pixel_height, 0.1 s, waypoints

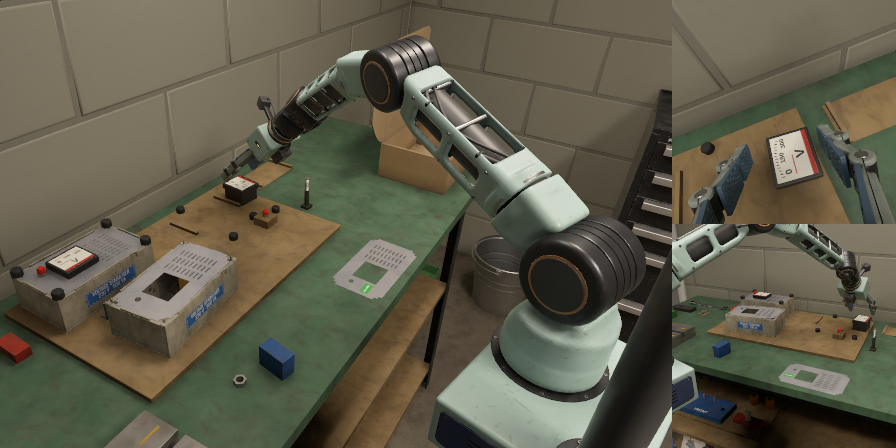R -196 591 1164, -55 72 42, 61 0 79, 78. Base. Camera 691, 3 53 84, 100 -5 0

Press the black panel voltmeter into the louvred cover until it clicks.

R240166100501497502500 B500501500
